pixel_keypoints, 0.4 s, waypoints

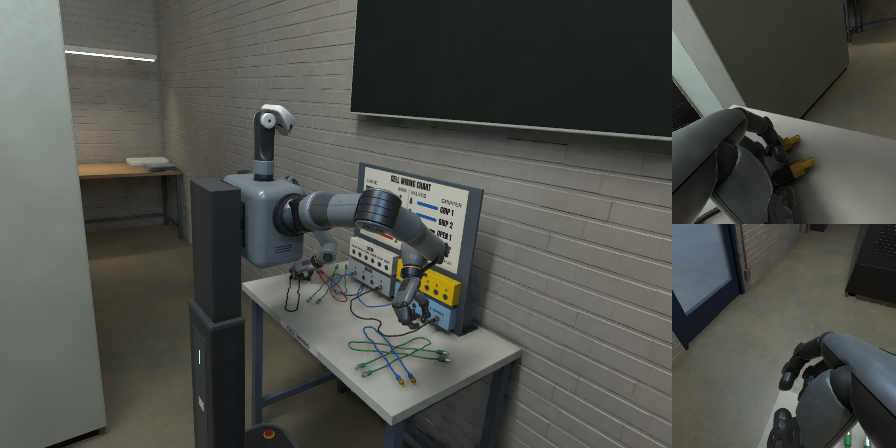R 235 285 1171, 39 92 -2, -78 31 -54, 8, tips 17 29 108, 25 63 109, 6 44 75, -13 40 67. L -171 261 1983, -19 81 55, 98 18 8, 13, tips 17 -27 107, 26 -67 109, 6 -44 75, -13 -40 67. Base. Camera 807, 6 -96 -27

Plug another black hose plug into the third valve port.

R566591500587646502578654498t500499500i500500500m500500499r500500500 L466553500465581500461581500t500496501i500504501m500500500r500500500 B500500500
